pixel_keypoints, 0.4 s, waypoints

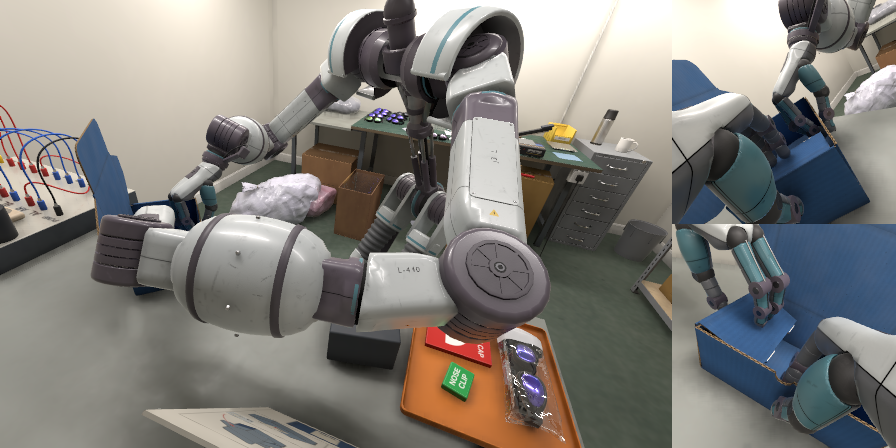R -342 17 771, 6 95 32, -81 23 -54, 0, tips 22 48 153, 27 66 154, 5 63 153. L -350 60 634, -28 56 78, 37 81 -45, 50, tips 21 -23 153, 30 -93 155, 6 -92 155. Base. Camera 491, 9 -85 -51

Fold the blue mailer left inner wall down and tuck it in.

R354439500369507500360510500t503529488i501481492m501490495 L320483533333563505330528514t500500500i500500500m500500499 B500500500
